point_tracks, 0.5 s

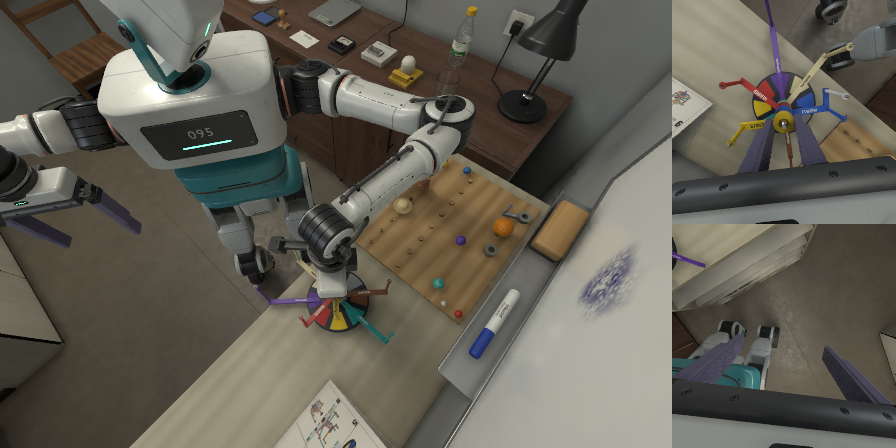R -468 19 594, 5 47 88, -98 19 -5, 128. L -1 130 651, 5 47 88, -5 -88 47, 33. Base. Camera 785, -5 -47 -88
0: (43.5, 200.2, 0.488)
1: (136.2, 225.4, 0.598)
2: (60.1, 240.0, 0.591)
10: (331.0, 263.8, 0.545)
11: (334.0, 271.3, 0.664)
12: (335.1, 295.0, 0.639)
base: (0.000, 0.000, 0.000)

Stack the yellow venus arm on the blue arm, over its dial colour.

0: (43.5, 200.5, 0.488)
1: (136.2, 225.6, 0.598)
2: (60.1, 240.2, 0.591)
10: (332.0, 268.6, 0.570)
11: (334.8, 277.2, 0.686)
12: (335.6, 296.0, 0.665)
